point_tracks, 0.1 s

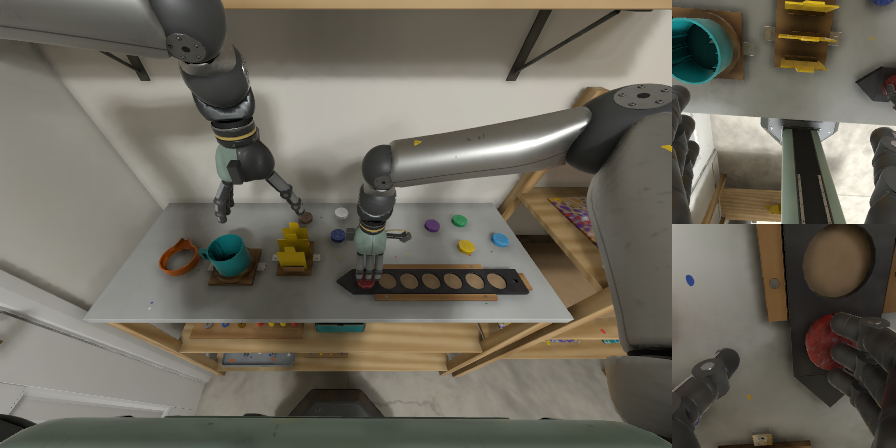R 82 105 622, 0 69 73, 0 73 -69, 68, tips 0 -43 145, 23 42 146, 0 43 146, -23 41 146. L -149 -31 451, 0 68 74, 100 0 0, 126, tips 0 76 145, 23 -74 147, 0 -74 147, -23 -74 147. Base. Camera 568, 0 -68 -74
0: (369.4, 232.4, 0.535)
1: (363.1, 248.0, 0.652)
2: (365.9, 274.8, 0.592)
3: (0.000, -0.043, 0.145)
4: (0.023, 0.042, 0.146)
5: (0.000, 0.043, 0.146)
6: (-0.023, 0.041, 0.146)
10: (242.9, 153.7, 0.363)
11: (297.1, 207.7, 0.451)
12: (224.7, 207.5, 0.452)
13: (0.000, 0.076, 0.145)
14: (0.023, -0.074, 0.147)
15: (0.000, -0.074, 0.147)
16: (-0.023, -0.074, 0.147)
base: (0.000, 0.000, 0.000)

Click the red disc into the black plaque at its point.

0: (368.7, 236.7, 0.545)
1: (362.6, 250.9, 0.662)
2: (365.3, 277.7, 0.603)
4: (0.023, 0.042, 0.147)
5: (0.000, 0.042, 0.147)
10: (243.2, 153.7, 0.364)
11: (297.2, 207.6, 0.452)
12: (224.9, 207.4, 0.453)
